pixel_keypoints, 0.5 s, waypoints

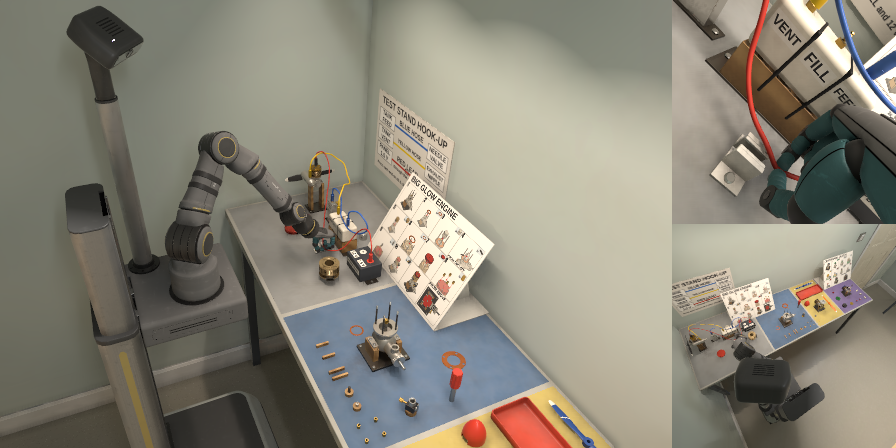R -35 90 1797, 2 81 58, 92 -24 30, 0, tips 16 31 91, 16 43 92, 5 38 53. Base. Camera 1108, 2 -82 -57

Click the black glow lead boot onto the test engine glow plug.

R486496500485541500490539501t500510495i502491494m500500500 B500500500
